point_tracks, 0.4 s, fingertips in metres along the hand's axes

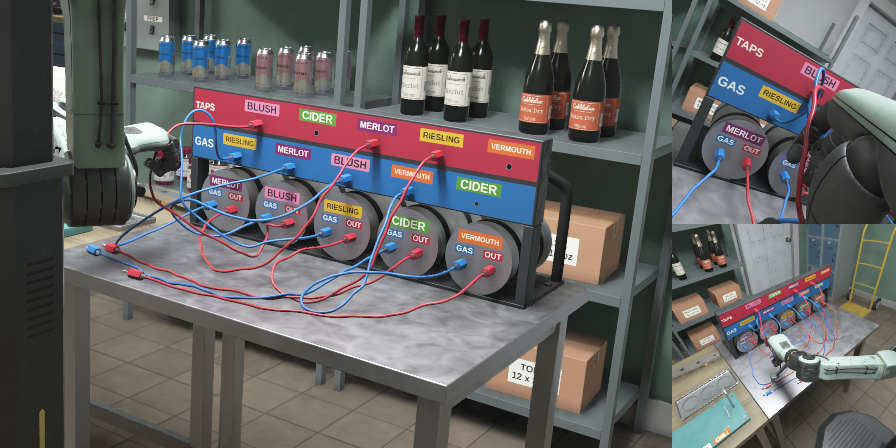R -335 -83 1831, 22 69 69, 69 -61 39, 38, tips 19 17 139, 20 96 140, 8 53 90, -14 48 80. Base. Camera 558, 7 -96 -25
0: (132.9, 130.4, 1.748)
1: (144.3, 187.9, 1.820)
2: (168.0, 169.3, 1.842)
3 thumb: (0.019, 0.017, 0.139)
4 index: (0.020, 0.096, 0.140)
5 middle: (0.008, 0.053, 0.090)
6 ring: (-0.014, 0.048, 0.080)
base: (0.000, 0.000, 0.000)

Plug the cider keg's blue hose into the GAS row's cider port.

0: (132.8, 115.3, 1.731)
1: (136.3, 177.0, 1.794)
2: (162.2, 162.0, 1.821)
4 index: (0.020, 0.097, 0.140)
6 ring: (-0.013, 0.049, 0.079)
